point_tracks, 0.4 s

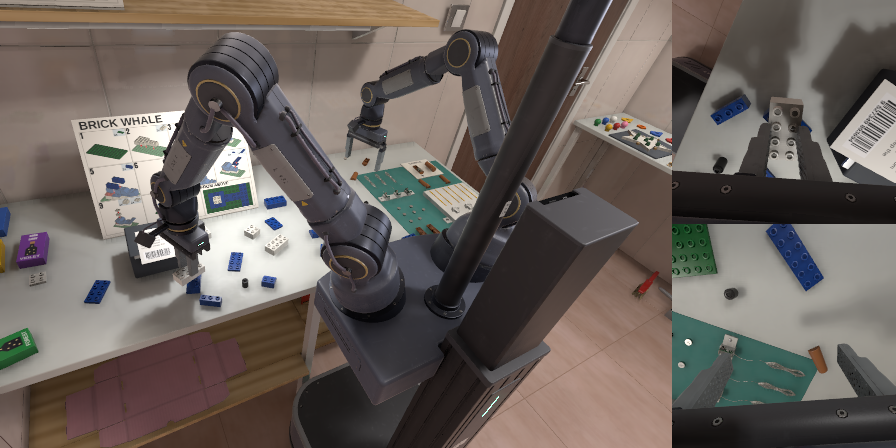R 87 -208 1261, -13 76 63, -80 -45 38, 103. L -335 96 879, -14 76 64, -80 -46 38, 25. Base. Camera 1551, 13 -76 -63
0: (368.4, 125.1, 1.185)
1: (377.7, 166.7, 1.237)
2: (346.2, 151.9, 1.285)
10: (181.1, 225.1, 0.803)
11: (180.7, 260.3, 0.887)
12: (193.7, 270.2, 0.870)
base: (0.000, 0.000, 0.000)

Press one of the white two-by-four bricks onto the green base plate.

0: (368.4, 125.1, 1.185)
1: (377.7, 166.8, 1.237)
2: (346.2, 152.0, 1.284)
10: (237.6, 211.0, 0.860)
11: (234.4, 246.5, 0.942)
12: (243.6, 252.8, 0.931)
